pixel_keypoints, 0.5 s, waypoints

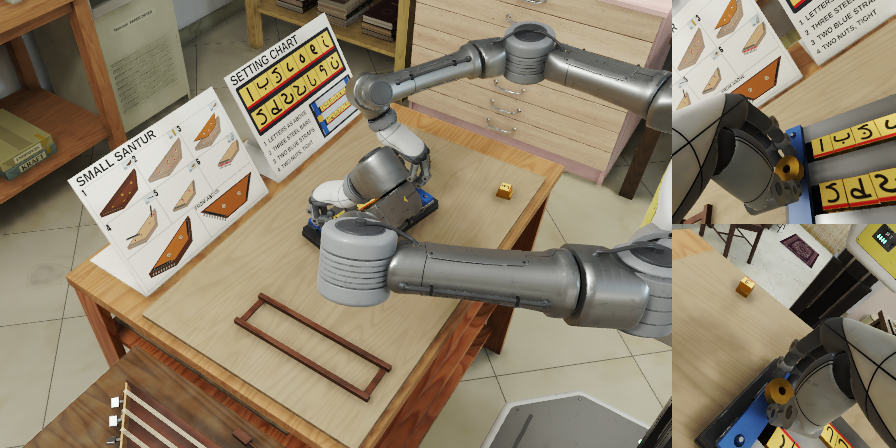R 165 -105 1467, 0 72 70, 85 36 -37, 24, tips 15 31 134, 26 71 135, 7 70 135, -11 44 67. L -4 3 1353, 0 71 70, 87 35 -35, 23, tips 15 -30 134, 26 -69 135, 6 -69 135, -11 -43 68. Base. Camera 1843, 0 -72 -70

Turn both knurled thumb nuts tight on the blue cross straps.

R574366500566424500575434500t502524491i498486496m500488496r500501494 L497436500502506500492495500t501479494i498511497m500509497r500499495 B500500500
